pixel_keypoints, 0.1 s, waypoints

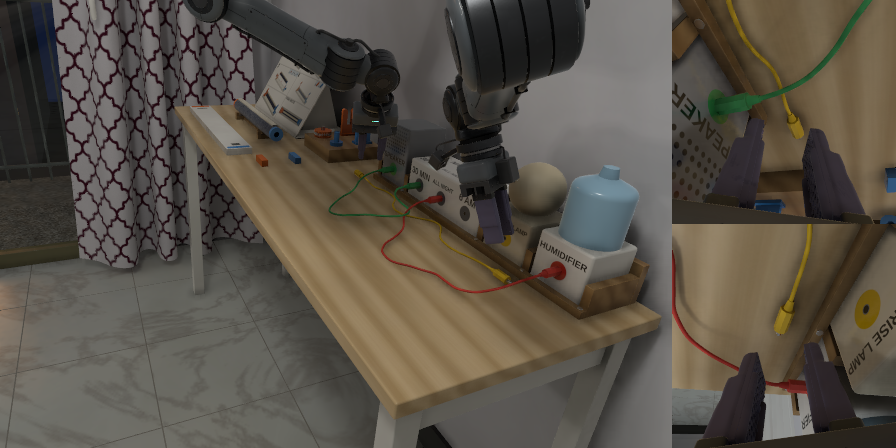R 261 12 789, 26 95 16, 63 -30 72, 32. L 80 -165 1128, -4 64 77, -100 -7 1, 32. Base. Camera 415, 7 -90 -43

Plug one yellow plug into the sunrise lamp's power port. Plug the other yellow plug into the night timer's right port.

R640398517646513513663500507 L536326518516387514539389519 B501500500
